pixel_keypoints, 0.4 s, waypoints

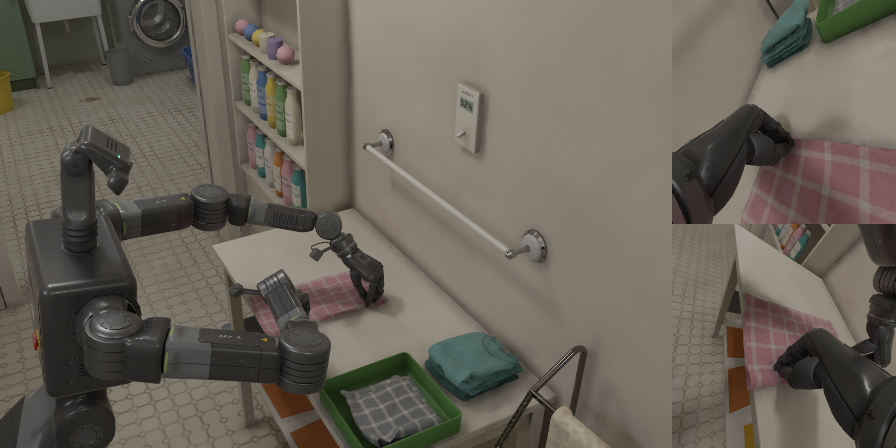R -121 249 1733, 3 84 55, 16 -54 82, 0, tips 14 50 122, 22 50 125, 4 51 125, -12 47 122, -28 49 109. L 81 198 1811, 8 87 48, -87 -17 46, 0, tips 14 -48 122, 23 -51 126, 4 -50 125, -12 -47 122, -27 -49 109. Base. Camera 1841, -2 -86 -50

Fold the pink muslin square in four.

R442595496445656496446648496t505522487i496483492m500493496r500500500l500500500 L522557500520613501529617499t505476487i496517492m500507496r500500500l500500500 B500500500
